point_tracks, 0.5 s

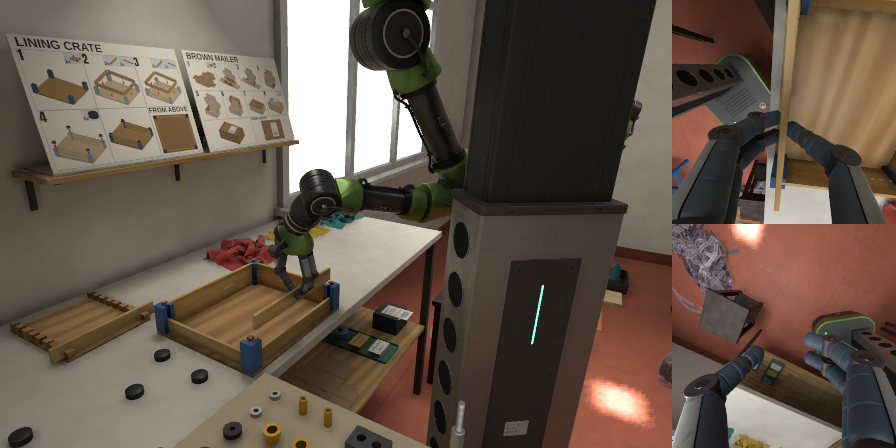R 740 -119 1280, -3 92 39, 2 39 -92, 44, tips 0 -31 146, 12 30 146, -12 30 146. L -88 145 949, 2 96 28, -86 -13 50, 2, tips 0 9 144, 12 -10 146, -12 -9 147. Base. Camera 553, 2 -95 -31
0: (593.2, 143.2, 1.234)
1: (577.1, 179.9, 1.309)
2: (588.9, 186.4, 1.251)
3: (0.000, -0.031, 0.146)
4: (0.012, 0.030, 0.146)
5: (-0.012, 0.030, 0.146)
10: (292.6, 236.9, 0.915)
11: (291.4, 287.4, 0.954)
12: (299.3, 289.4, 0.943)
13: (0.000, 0.009, 0.144)
14: (0.012, -0.010, 0.146)
15: (-0.012, -0.009, 0.147)
base: (0.000, 0.000, 0.000)

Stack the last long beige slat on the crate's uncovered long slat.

0: (593.3, 143.2, 1.234)
1: (577.1, 179.9, 1.310)
2: (589.0, 186.4, 1.251)
4: (0.012, 0.030, 0.147)
5: (-0.012, 0.030, 0.147)
10: (292.7, 243.5, 0.919)
11: (291.5, 293.2, 0.960)
12: (298.7, 295.3, 0.949)
13: (0.000, -0.013, 0.133)
14: (0.012, 0.014, 0.132)
15: (-0.012, 0.016, 0.133)
